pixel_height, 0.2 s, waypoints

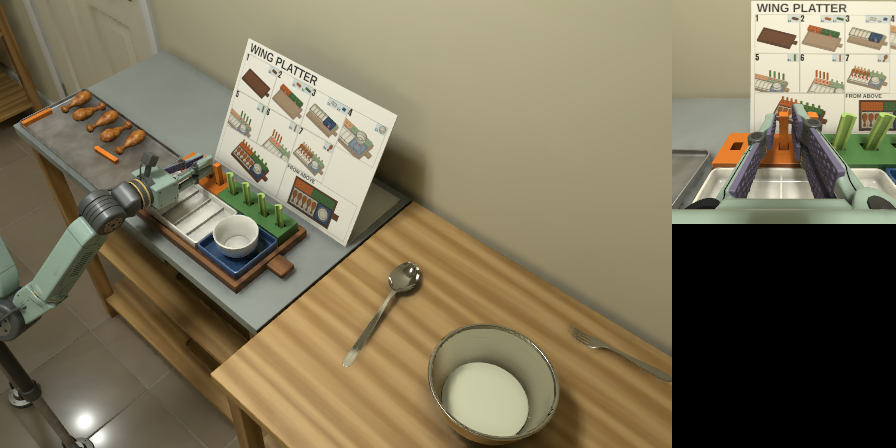R -296 940 1047, 65 15 74, 75 0 -66, 20. Base. Camera 1035, 0 74 68, 100 0 0

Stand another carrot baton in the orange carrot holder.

R195160110499500501500 B500499500
